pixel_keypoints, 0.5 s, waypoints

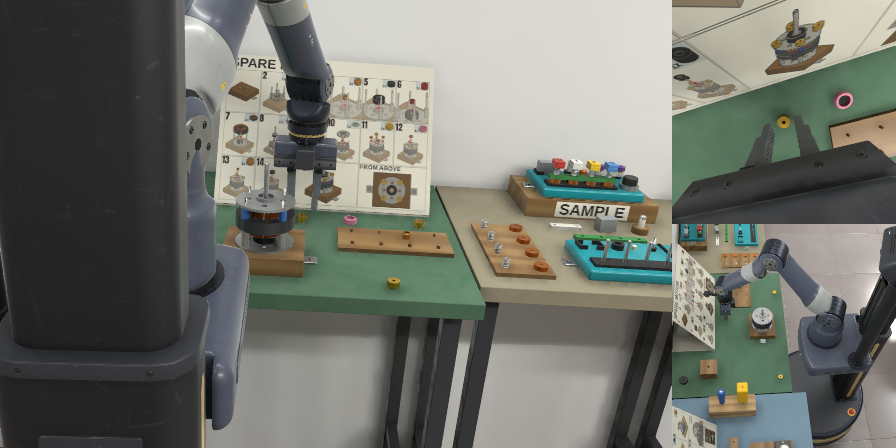R -61 -40 1262, -7 92 38, 100 6 4, 31. Base. Camera 491, 7 -92 -38

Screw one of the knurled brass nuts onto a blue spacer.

R470388503452479503480482503
